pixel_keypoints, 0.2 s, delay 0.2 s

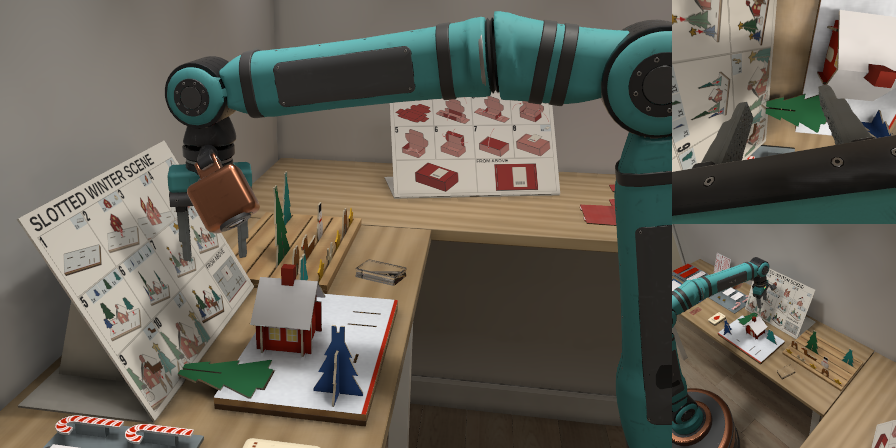R -172 36 1047, 0 94 34, 99 -5 14, 66. Base. Camera 548, 0 -94 -33

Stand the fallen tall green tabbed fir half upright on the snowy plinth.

R365448474340582460399563488 B500500500
